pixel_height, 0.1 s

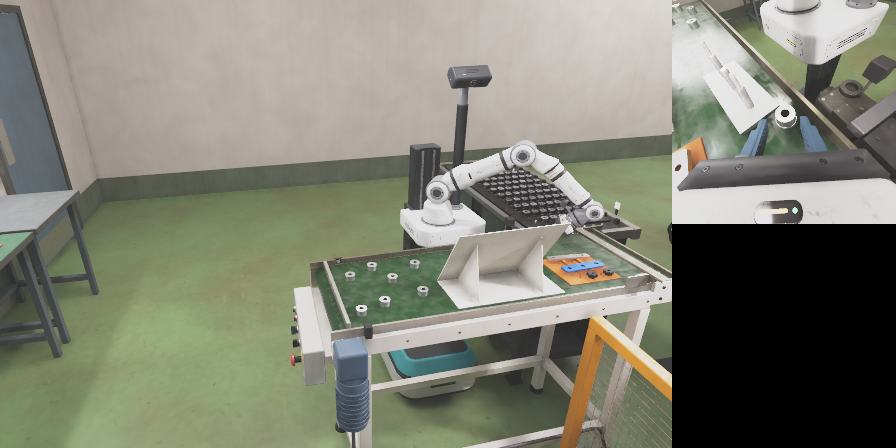R 883 882 1784, -75 60 26, 34 1 94, 46. Base. Camera 932, -1 41 91, 100 3 0

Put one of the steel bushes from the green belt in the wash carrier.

R540236041502498501500 B500500500
